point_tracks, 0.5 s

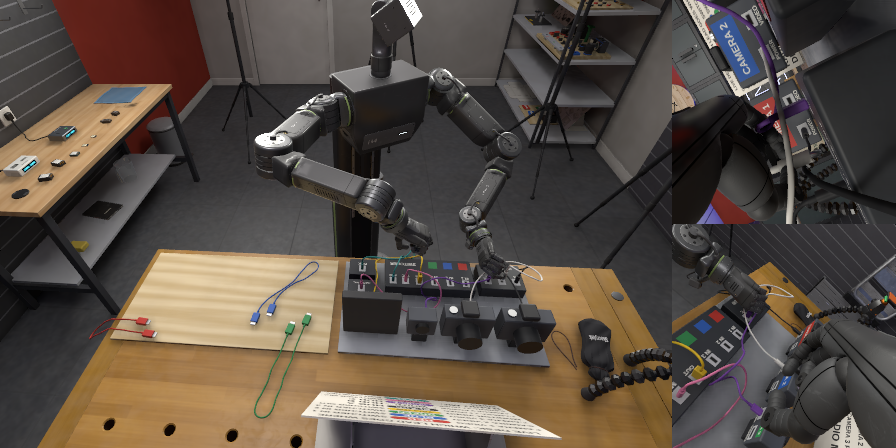R 188 64 907, 4 70 71, 100 1 -6, 8, tips 15 25 91, 15 54 92, 5 36 62, -9 33 55, -18 33 50. L 488 146 1053, 74 60 -30, 62 -45 64, 2, tips 13 -27 91, 16 -44 93, 6 -38 52, -9 -36 47, -18 -35 43. Base. Camera 925, -4 -73 -68
0: (417.2, 214.1, 0.821)
1: (405.5, 249.0, 0.908)
2: (417.1, 249.1, 0.906)
3: (0.015, 0.025, 0.091)
4: (0.015, 0.054, 0.092)
5: (0.005, 0.036, 0.062)
6: (-0.009, 0.033, 0.055)
7: (-0.018, 0.033, 0.050)
10: (470.2, 248.0, 1.089)
11: (507.1, 272.1, 1.060)
12: (504.6, 276.2, 1.046)
13: (0.013, -0.027, 0.091)
14: (0.016, -0.044, 0.093)
15: (0.006, -0.038, 0.052)
16: (-0.009, -0.036, 0.047)
17: (-0.018, -0.035, 0.043)
base: (0.000, 0.000, 0.000)

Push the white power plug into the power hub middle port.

0: (417.1, 214.1, 0.821)
1: (405.5, 249.0, 0.908)
2: (417.1, 249.1, 0.906)
5: (0.005, 0.036, 0.063)
6: (-0.009, 0.034, 0.055)
7: (-0.017, 0.033, 0.049)
10: (470.3, 248.6, 1.093)
11: (506.7, 273.3, 1.064)
12: (504.5, 276.9, 1.050)
13: (0.015, -0.035, 0.088)
14: (0.018, -0.037, 0.089)
17: (-0.018, -0.034, 0.043)
